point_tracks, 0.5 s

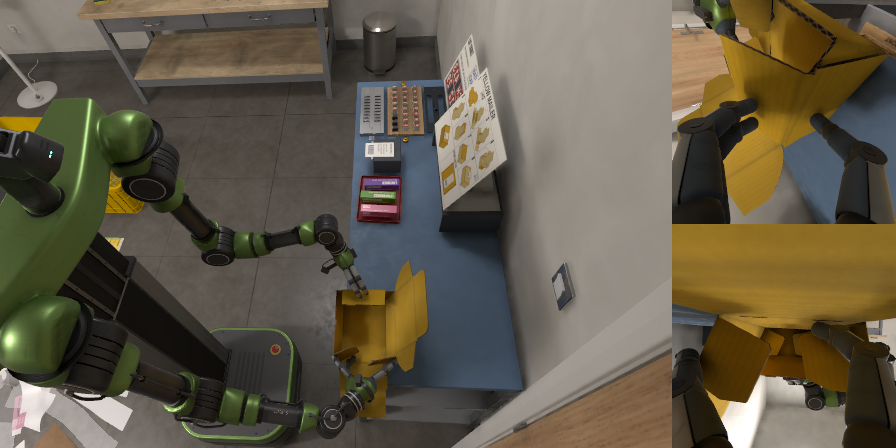R 89 411 1310, 16 -51 85, -97 7 22, 126, tips 0 -99 131, 12 38 147, -12 96 134. L 82 214 1372, 48 87 -4, 4 2 100, 57, tips 0 38 145, 12 -36 147, -12 -36 146. Base. Camera 2155, -9 -54 -83
0: (359.7, 389.1, 1.209)
1: (387.5, 356.3, 1.294)
2: (340.7, 356.4, 1.327)
3: (0.000, -0.099, 0.131)
4: (0.012, 0.038, 0.147)
5: (-0.012, 0.096, 0.134)
10: (342.5, 256.6, 1.377)
11: (360.4, 287.6, 1.411)
12: (360.7, 290.9, 1.334)
13: (0.000, 0.038, 0.145)
14: (0.012, -0.036, 0.147)
15: (-0.012, -0.036, 0.146)
base: (0.000, 0.000, 0.000)

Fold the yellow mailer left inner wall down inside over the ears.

0: (359.1, 388.0, 1.217)
1: (386.9, 355.8, 1.301)
2: (341.5, 355.9, 1.336)
3: (0.000, -0.076, 0.146)
4: (0.012, 0.054, 0.143)
5: (-0.012, 0.085, 0.141)
10: (343.0, 256.9, 1.378)
11: (360.7, 288.1, 1.409)
12: (361.1, 291.1, 1.338)
13: (0.000, 0.034, 0.145)
14: (0.012, -0.032, 0.147)
15: (-0.012, -0.030, 0.146)
